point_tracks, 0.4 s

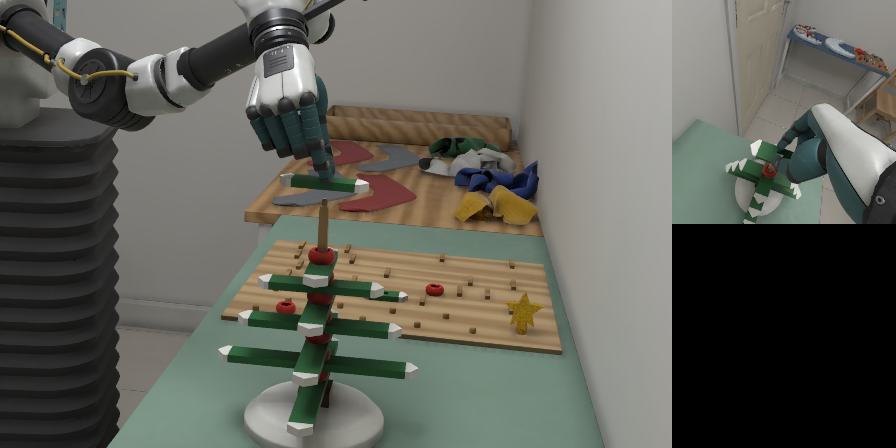R -12 -59 993, 31 93 21, -14 26 -96, 3, tips 15 32 124, 16 56 125, 7 45 64, -10 43 57, -22 42 51. Base. Camera 513, 5 -96 -27
0: (286.9, 58.3, 0.969)
1: (325.2, 165.3, 1.004)
2: (322.0, 169.8, 0.982)
3: (0.015, 0.032, 0.124)
4: (0.016, 0.056, 0.125)
5: (0.007, 0.045, 0.064)
6: (-0.010, 0.043, 0.057)
7: (-0.022, 0.042, 0.051)
base: (0.000, 0.000, 0.000)

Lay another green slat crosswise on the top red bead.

0: (285.2, 81.9, 0.975)
1: (323.3, 187.7, 1.009)
2: (320.5, 191.9, 0.990)
3: (0.015, 0.039, 0.122)
4: (0.017, 0.050, 0.123)
6: (-0.011, 0.042, 0.056)
7: (-0.021, 0.041, 0.052)
